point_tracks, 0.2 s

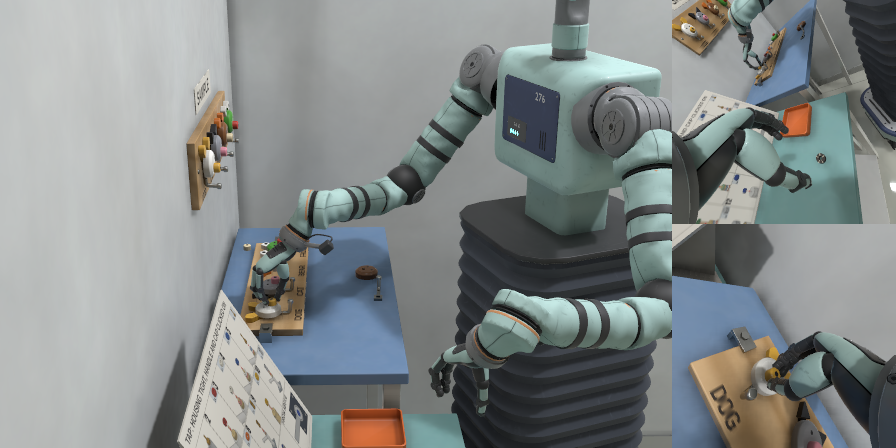R -133 149 1650, -2 93 37, -94 11 -32, 11, tips 13 27 104, 20 51 106, 8 49 104. L 191 266 1239, 1 93 36, 66 26 -70, 61, tips 13 -2 105, 20 -76 106, 6 -76 106. Base. Camera 1639, -1 -93 -37
0: (269.0, 242.0, 1.606)
1: (277.0, 295.2, 1.655)
2: (262.5, 297.4, 1.645)
3: (0.013, 0.027, 0.104)
4: (0.020, 0.051, 0.106)
5: (0.008, 0.049, 0.104)
10: (463.6, 327.8, 1.195)
11: (481.2, 408.6, 1.211)
12: (440.2, 386.5, 1.268)
13: (0.013, -0.002, 0.105)
14: (0.020, -0.076, 0.106)
15: (0.006, -0.076, 0.106)
base: (0.000, 0.000, 0.000)

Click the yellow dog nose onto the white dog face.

0: (269.6, 247.0, 1.609)
1: (275.4, 300.4, 1.656)
2: (265.9, 301.8, 1.650)
3: (0.015, 0.056, 0.090)
4: (0.017, 0.033, 0.098)
5: (0.005, 0.035, 0.097)
10: (463.3, 327.8, 1.195)
11: (480.9, 408.6, 1.211)
12: (439.9, 386.5, 1.268)
